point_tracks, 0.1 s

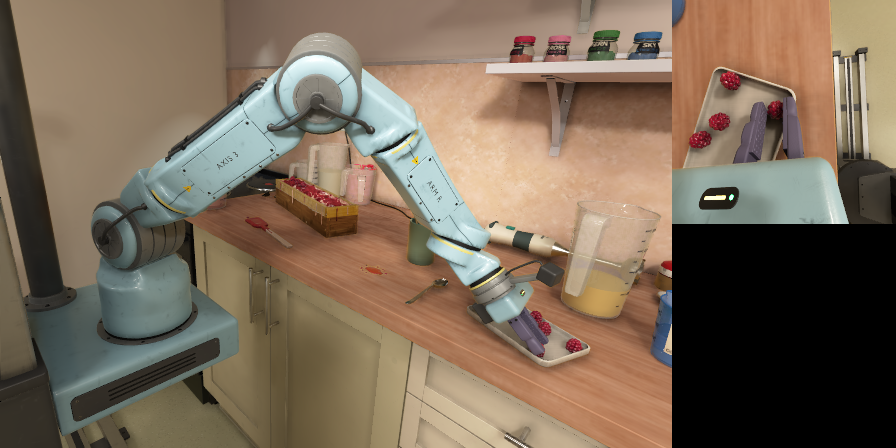R 302 182 571, 54 81 -21, -61 21 -76, 20. Base. Camera 1269, 5 -95 -31
0: (484.9, 276.3, 0.596)
1: (537.2, 337.4, 0.586)
2: (531.7, 349.3, 0.556)
base: (0.000, 0.000, 0.000)

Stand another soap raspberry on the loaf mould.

0: (485.4, 273.7, 0.595)
1: (537.5, 335.5, 0.583)
2: (532.7, 346.0, 0.556)
